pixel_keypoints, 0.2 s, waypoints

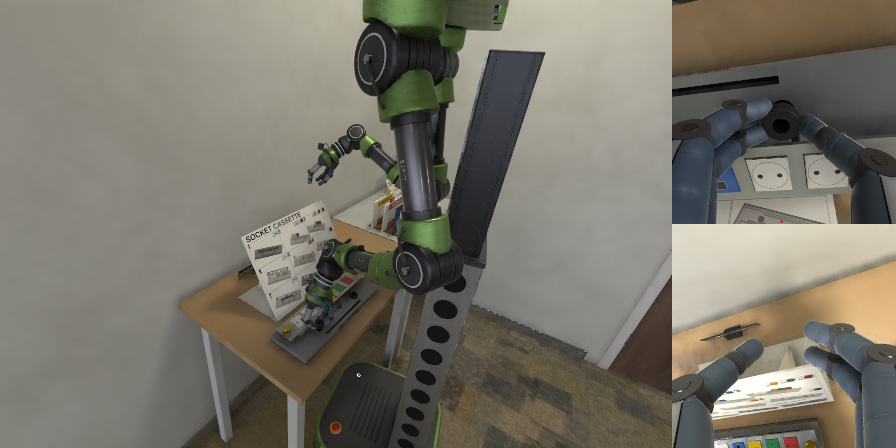R -83 -175 1257, -51 65 57, 68 -10 73, 32, tips 0 -25 146, 12 24 146, -12 24 147. L -52 304 969, -2 87 49, -76 31 -58, 20, tips 0 19 145, 12 -18 147, -12 -19 146. Base. Camera 1568, 6 -89 -46

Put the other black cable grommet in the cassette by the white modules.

R493399500475434504482434497t500500500i500500500m500501500 L482602504479650508485643499t500487496i500513495m500511497 B500500500
